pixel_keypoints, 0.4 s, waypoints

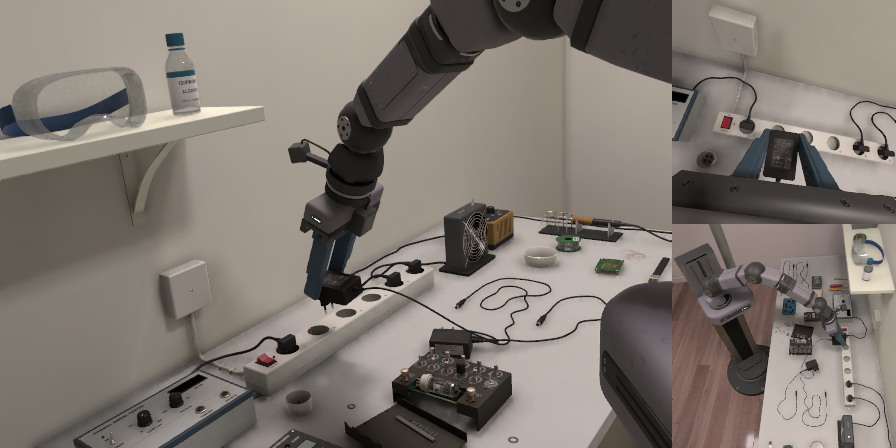R -18 88 969, -20 78 59, 59 -38 71, 47. Camera 1161, -10 -95 -28

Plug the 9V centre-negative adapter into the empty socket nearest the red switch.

R495512522464613517488593510
